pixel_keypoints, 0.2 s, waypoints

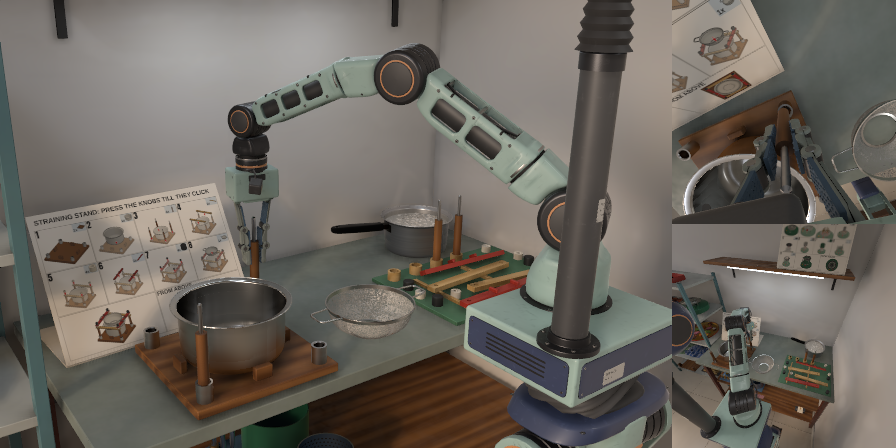R -171 60 1503, -1 95 32, 89 -13 43, 18. Base. Camera 1551, 1 -95 -32

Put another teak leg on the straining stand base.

R416462500414546503423542498
